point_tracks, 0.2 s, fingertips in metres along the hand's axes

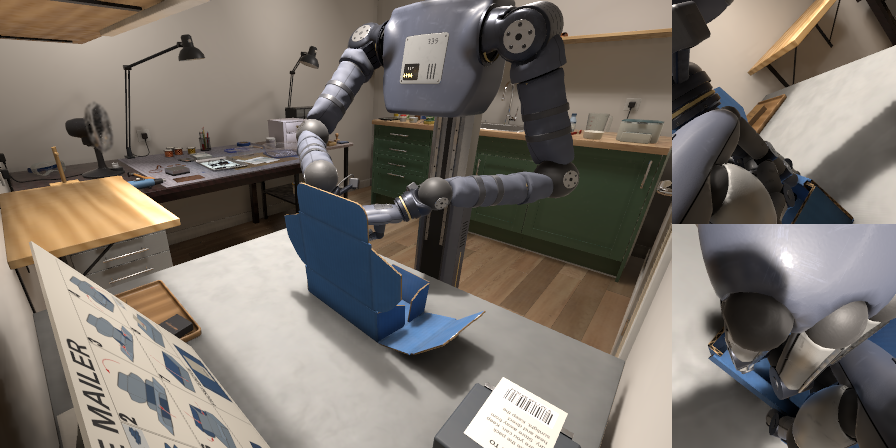R -13 105 790, -30 72 62, 64 63 -43, 0, tips 15 37 123, 16 60 124, 6 45 63, -10 43 56, -22 42 51. L 42 50 802, -43 84 32, 90 40 16, 0, tips 21 -45 80, 17 -51 125, 6 -43 74, -10 -40 66, -22 -39 60. Base. Camera 440, 0 -92 -39
0: (345.9, 231.4, 0.715)
1: (326.9, 264.4, 0.794)
2: (332.3, 270.4, 0.785)
3 thumb: (0.015, 0.037, 0.123)
4 index: (0.016, 0.060, 0.124)
5 middle: (0.006, 0.045, 0.063)
6 ring: (-0.010, 0.043, 0.056)
7 little: (-0.022, 0.042, 0.051)
10: (376.1, 200.6, 0.763)
11: (356.3, 245.4, 0.803)
12: (348.9, 242.1, 0.800)
13 thumb: (0.021, -0.045, 0.080)
14 index: (0.017, -0.051, 0.125)
15 middle: (0.006, -0.043, 0.074)
16 ring: (-0.010, -0.040, 0.066)
17 little: (-0.022, -0.039, 0.060)
base: (0.000, 0.000, 0.000)

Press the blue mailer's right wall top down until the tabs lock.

0: (345.0, 233.1, 0.716)
1: (326.0, 265.5, 0.796)
2: (331.4, 271.4, 0.787)
3 thumb: (0.014, 0.044, 0.121)
4 index: (0.017, 0.054, 0.122)
5 middle: (0.006, 0.045, 0.064)
7 little: (-0.021, 0.042, 0.051)
10: (378.9, 196.9, 0.751)
11: (360.4, 243.1, 0.792)
12: (352.7, 240.1, 0.789)
14 index: (0.017, -0.052, 0.125)
15 middle: (0.006, -0.044, 0.075)
